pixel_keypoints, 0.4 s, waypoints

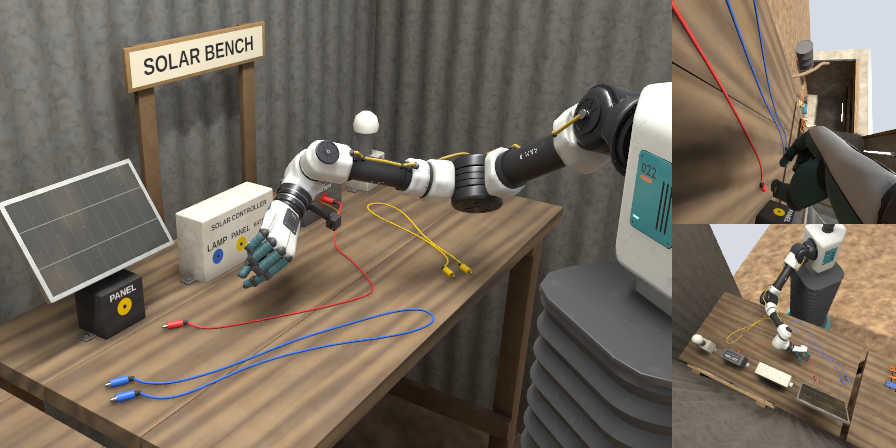R -153 91 1309, -73 68 5, 31 39 -87, 10, tips 15 29 124, 15 65 125, 7 44 74, -10 40 66, -21 39 59. Base. Camera 1539, 2 -91 -40

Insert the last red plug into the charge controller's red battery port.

R460508501408573499412583503t500500500i500500500m500500500r500500500l500500500 B548567498
